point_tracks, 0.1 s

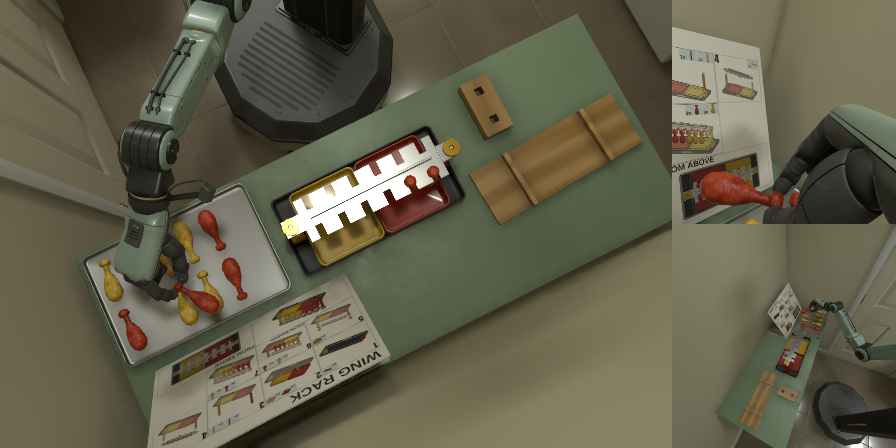R -283 106 1037, 20 53 82, -50 78 -38, 5, tips 20 39 148, 22 72 150, 8 54 76, -13 52 67. Base. Camera 2028, -1 -12 -99
0: (141.6, 249.7, 0.938)
1: (178.2, 277.6, 1.041)
2: (169.7, 289.1, 1.032)
3: (0.020, 0.039, 0.148)
4: (0.022, 0.072, 0.150)
5: (0.008, 0.054, 0.076)
6: (-0.013, 0.052, 0.067)
base: (0.000, 0.000, 0.000)

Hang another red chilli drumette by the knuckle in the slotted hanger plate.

0: (166.5, 242.0, 0.912)
1: (198.8, 273.6, 1.014)
2: (194.7, 283.8, 1.004)
3: (0.022, 0.057, 0.143)
4: (0.025, 0.054, 0.144)
